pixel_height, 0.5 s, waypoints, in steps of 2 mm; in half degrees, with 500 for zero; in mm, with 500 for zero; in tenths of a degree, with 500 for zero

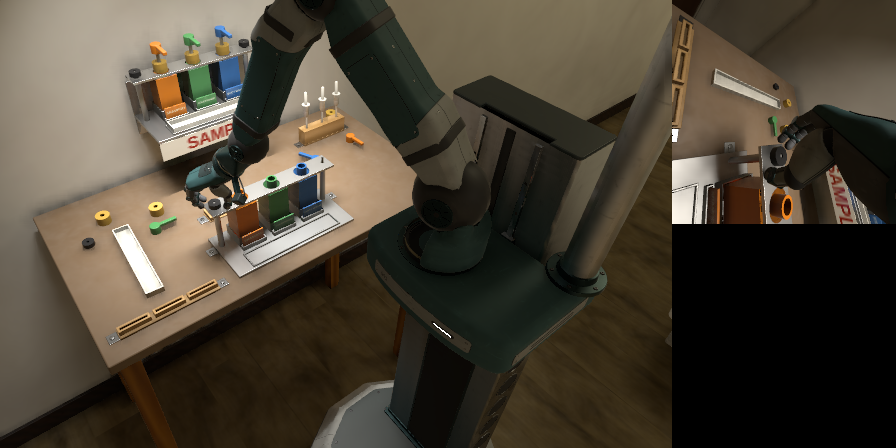R -257 739 871, 5 95 30, -99 0 16, 41, tips 14 18 124, 21 75 125, 4 75 125. Base. Camera 1720, 1 67 74, 100 -2 0

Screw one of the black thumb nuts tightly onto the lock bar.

R212202491503496499492t501504501i500495501m500495500 B500500500
